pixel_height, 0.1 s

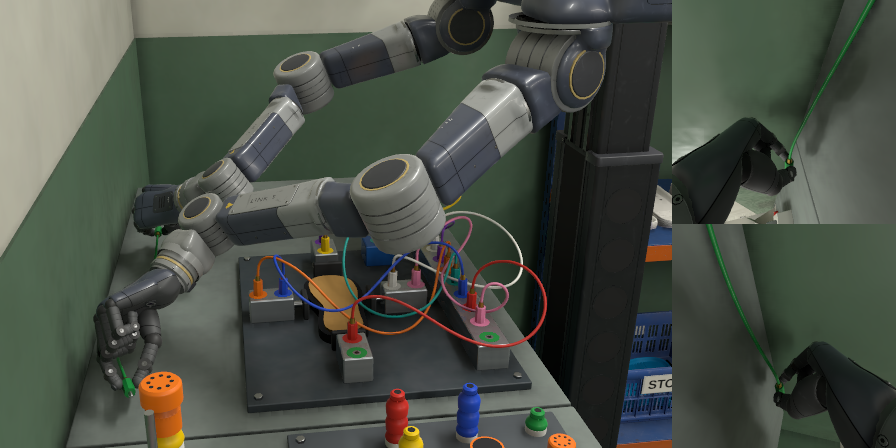R -324 552 1321, -17 64 75, -99 -10 -14, 2, tips 13 35 124, 16 58 126, 7 45 63, -10 43 56, -22 41 51. L -260 547 837, 14 64 -76, 96 10 26, 2, tips 17 -35 124, 16 -60 125, 6 -45 63, -10 -43 56, -22 -42 51. Base. Camera 593, 0 38 93, 100 0 0

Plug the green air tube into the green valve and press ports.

R157230041500500500498t503512496i501490497m500500500r500500500l500500501 L127377046500500500498t500493498i501507498m500500500r500501501l500500500 B500500500
